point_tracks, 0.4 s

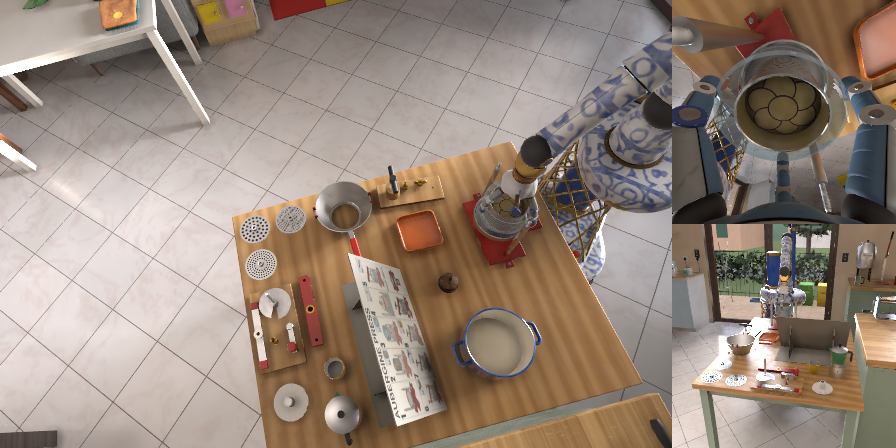R 489 -63 1159, 12 41 91, -67 -64 38, 138, tips 0 -80 146, 65 35 148, -67 36 147. Base. Camera 1264, -11 -42 -90
0: (520.0, 179.5, 1.050)
1: (531.3, 218.5, 1.129)
2: (485.3, 183.8, 1.188)
3: (0.000, -0.080, 0.146)
4: (0.065, 0.035, 0.148)
5: (-0.067, 0.036, 0.147)
base: (0.000, 0.000, 0.000)

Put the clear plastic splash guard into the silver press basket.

0: (518.7, 181.8, 1.061)
1: (527.6, 218.7, 1.143)
2: (486.4, 187.5, 1.196)
3: (0.000, -0.074, 0.148)
4: (0.048, 0.029, 0.151)
5: (-0.050, 0.029, 0.151)
